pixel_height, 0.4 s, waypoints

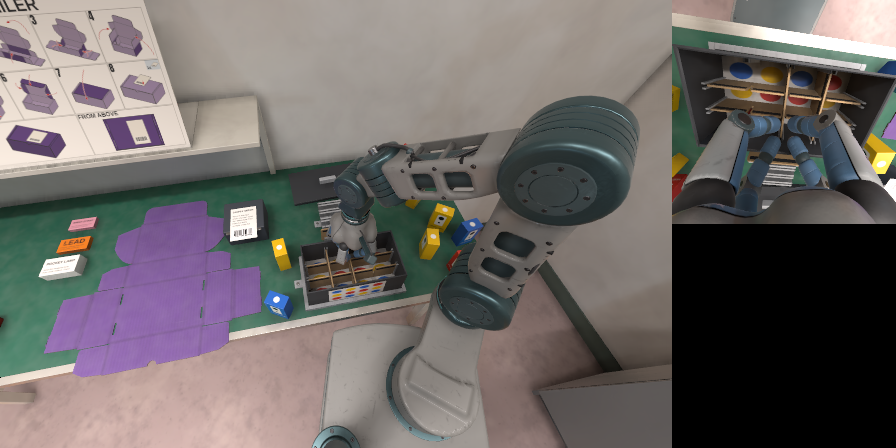R 37 625 343, -2 100 3, -89 -3 45, 21, tips 0 -20 158, 20 0 157, 0 20 157, -20 0 157. Base. Head 6 56. Camera 742, 0 83 56, 100 0 0

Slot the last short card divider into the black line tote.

R344232143499441498501t500500500i501500500m500501500r500500500
